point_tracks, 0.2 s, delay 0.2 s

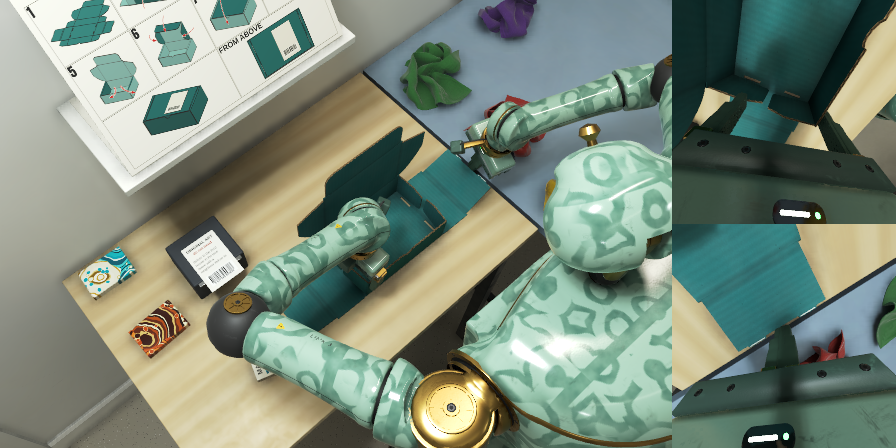R 304 -130 1418, -13 26 96, -41 -89 18, 0. L 37 83 1280, -5 39 92, 72 65 -24, 98. Base. Camera 1253, -3 -45 -89
0: (493.6, 142.9, 1.303)
1: (475.8, 167.5, 1.417)
2: (471.6, 159.5, 1.420)
10: (358.5, 243.1, 1.169)
11: (375.7, 285.1, 1.265)
12: (332.2, 245.3, 1.294)
base: (0.000, 0.000, 0.000)

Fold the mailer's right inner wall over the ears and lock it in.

0: (484.2, 128.5, 1.294)
1: (463.4, 168.2, 1.389)
2: (460.0, 160.5, 1.398)
10: (357.4, 243.4, 1.177)
11: (376.2, 286.3, 1.270)
12: (333.2, 247.1, 1.302)
